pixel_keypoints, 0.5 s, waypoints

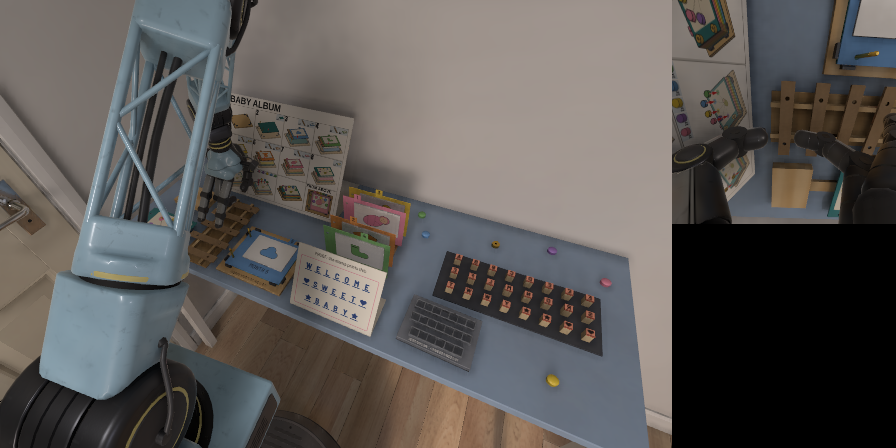R -294 -84 1038, 5 69 72, -43 67 -61, 31, tips 0 -32 157, 30 124 157, 0 23 160, -30 125 157. Base. Camera 1540, -4 -68 -73

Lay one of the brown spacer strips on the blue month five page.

R392413509407455505398468509t500505501i500501500m500499500r500500501 B500500500
